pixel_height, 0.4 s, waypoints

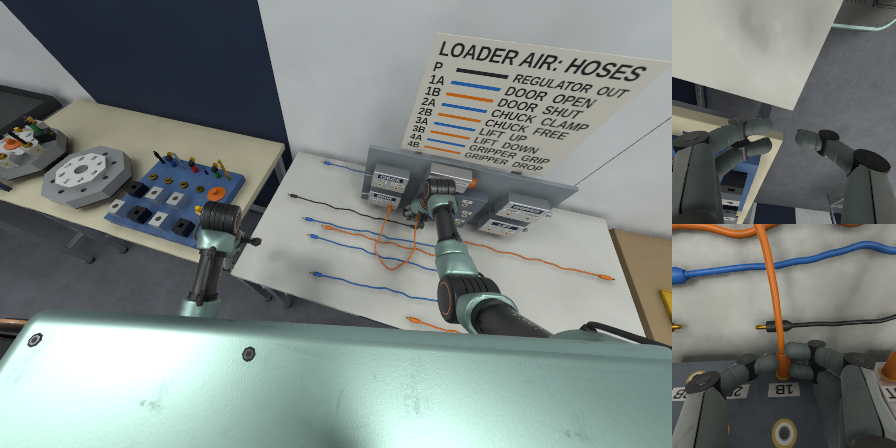R 313 740 458, 6 98 20, -96 0 30, 6, tips 0 -13 130, 12 8 131, -12 12 131. L -320 661 272, -26 97 1, -3 0 -100, 22, tips 0 20 129, 12 -19 130, -12 -19 131. Base. Camera 787, 0 86 50, 100 0 0

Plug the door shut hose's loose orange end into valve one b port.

R416216052502500500494t500503497i500502497m500499497 L234253126500500500500t500501500i500499500m500500500 B500500500
